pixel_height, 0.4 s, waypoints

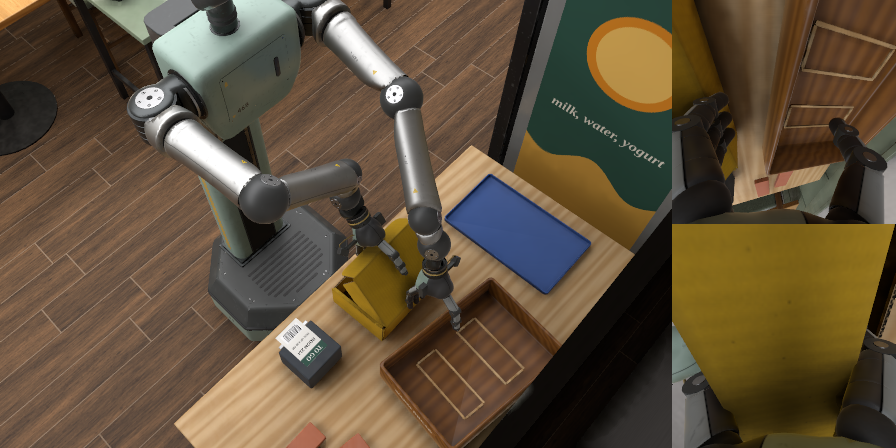R 55 1504 784, 44 79 -43, -57 61 55, 104, tips 0 -62 146, 23 61 147, 0 60 147, -23 61 146. L 174 1538 663, 7 95 -32, 69 -28 -67, 114, tips 0 64 145, 23 -69 145, 0 -68 145, -23 -68 145. Base. Camera 1646, -4 85 52, 100 5 0

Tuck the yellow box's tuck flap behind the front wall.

R378257148507501508509t500496500i500505500m500505500r500504501 L433312098501500500510t500501500i500491496m500492497r500492498 B500500500
